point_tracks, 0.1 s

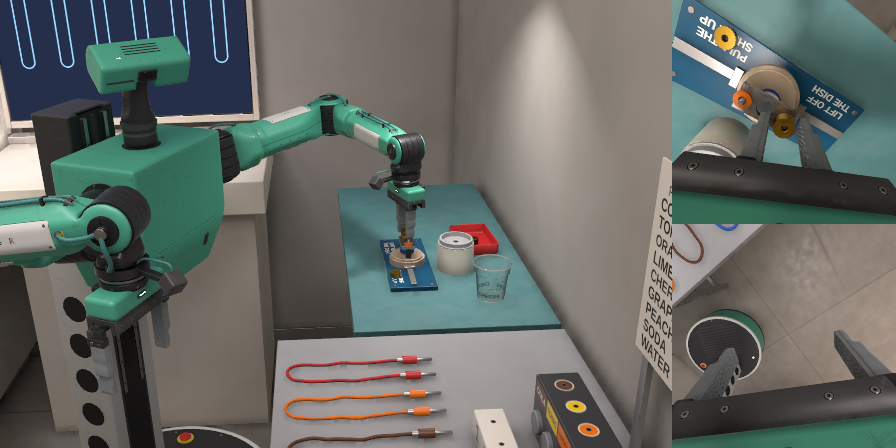R -272 186 1026, 2 92 38, -38 36 -85, 110. L 173 14 1858, 3 92 38, -40 -34 85, 32. Base. Camera 812, -2 -92 -38
0: (124.0, 280.9, 0.980)
1: (162.9, 336.1, 1.081)
2: (105.0, 385.4, 0.971)
10: (405.0, 183.0, 1.812)
11: (399.8, 225.1, 1.880)
12: (409.9, 232.5, 1.836)
base: (0.000, 0.000, 0.000)

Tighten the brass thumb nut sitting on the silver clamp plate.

0: (123.8, 280.8, 0.980)
1: (162.8, 336.1, 1.081)
2: (104.9, 385.3, 0.971)
10: (405.3, 183.1, 1.811)
11: (396.3, 226.5, 1.873)
12: (413.9, 231.2, 1.843)
